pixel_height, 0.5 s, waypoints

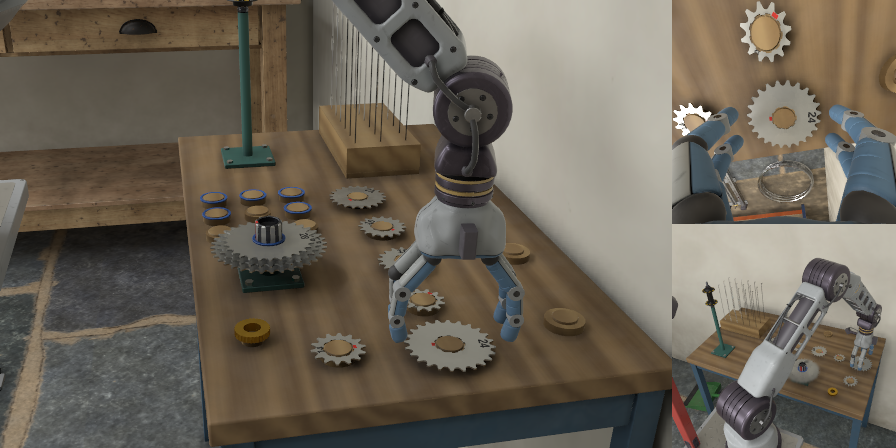R 135 476 771, 0 100 0, 100 0 4, 102, tips 19 -59 147, 18 59 147, -18 59 147, -18 -59 147. Base. Camera 519, 1 42 91, 100 -1 0

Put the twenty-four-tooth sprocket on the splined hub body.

R450335023500500500501t500500500i500500500m500500500r500500500 B500500500
